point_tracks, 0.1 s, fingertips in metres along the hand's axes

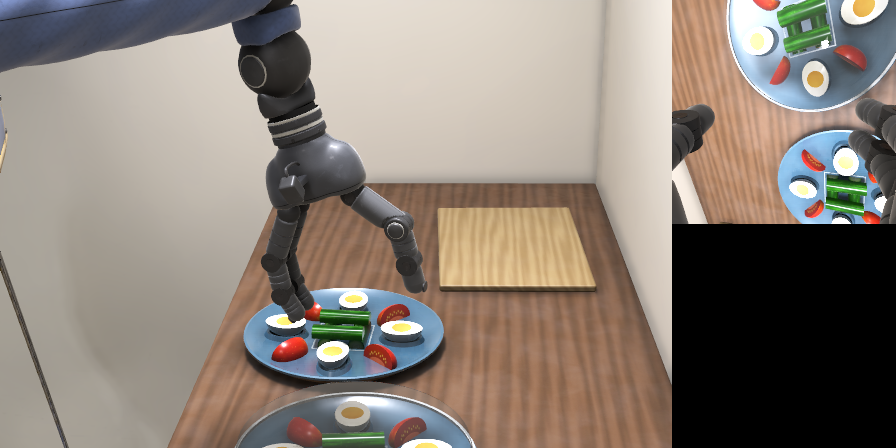R 19 71 1194, 32 92 23, -89 21 41, 120, tips 0 -72 177, 15 70 178, -15 71 178. Base. Camera 1529, -3 -93 -36
0: (317.6, 186.7, 1.166)
1: (410.1, 274.8, 1.166)
2: (297.5, 297.8, 1.222)
3 thumb: (0.000, -0.072, 0.177)
4 index: (0.015, 0.070, 0.178)
5 middle: (-0.015, 0.071, 0.178)
base: (0.000, 0.000, 0.000)

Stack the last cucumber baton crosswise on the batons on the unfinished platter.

done
